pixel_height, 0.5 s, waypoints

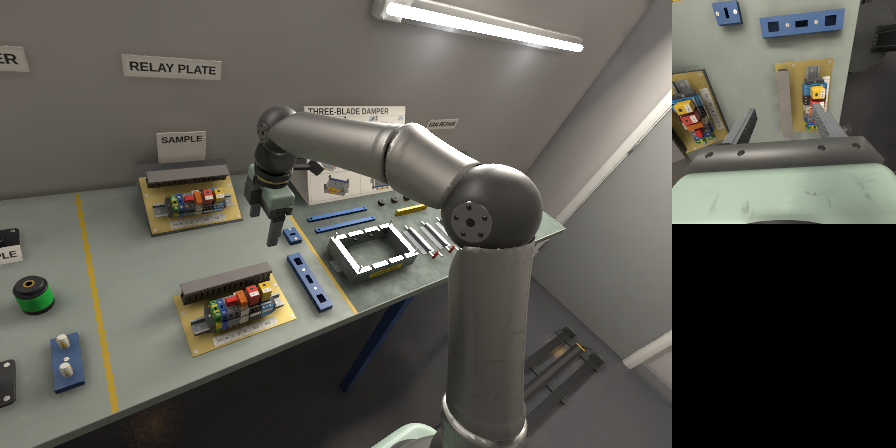R -18 507 547, 0 100 0, 53 0 -85, 80. Camera 696, 17 64 75, 96 -26 0

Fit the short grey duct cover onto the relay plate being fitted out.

R266220200500500500500
